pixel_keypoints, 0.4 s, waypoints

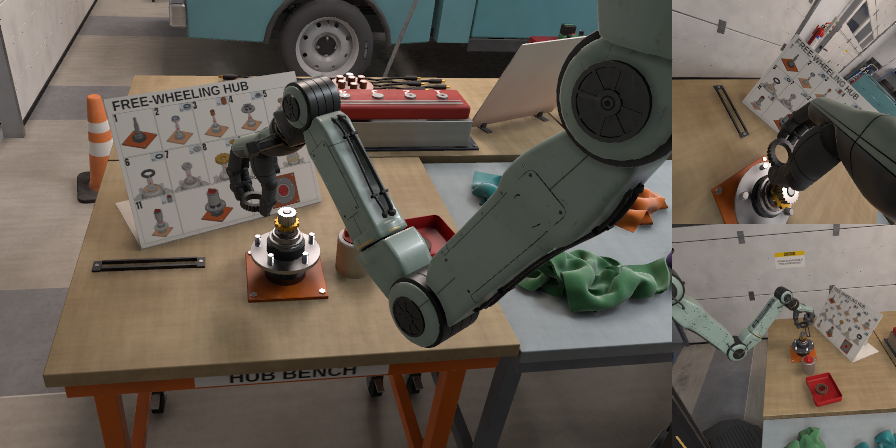R -146 -46 1124, -8 82 57, -62 -49 61, 46, tips 20 24 148, 31 88 150, 9 89 150, -14 52 67. Camera 774, 7 -83 -56

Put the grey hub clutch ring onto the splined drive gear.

R452376504459475507443455499t501512498i499494499m499495499r500500500
